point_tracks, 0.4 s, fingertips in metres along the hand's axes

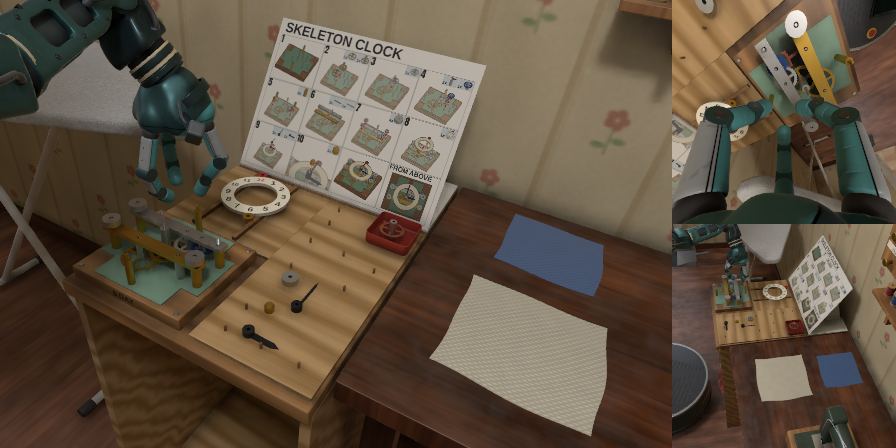R -213 -54 690, -10 81 58, -100 -8 -5, 33, tips 0 -25 153, 21 12 152, -21 12 153. Base. Camera 1263, 9 -81 -58
0: (171.9, 101.0, 0.620)
1: (199.4, 185.3, 0.691)
2: (160.7, 182.1, 0.688)
3 thumb: (0.000, -0.025, 0.153)
4 index: (0.021, 0.012, 0.152)
5 middle: (-0.021, 0.012, 0.153)
base: (0.000, 0.000, 0.000)

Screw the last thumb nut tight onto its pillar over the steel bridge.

0: (239.7, 131.9, 0.612)
1: (261.1, 210.5, 0.689)
2: (222.0, 214.4, 0.674)
3 thumb: (0.000, -0.025, 0.152)
4 index: (0.022, 0.013, 0.153)
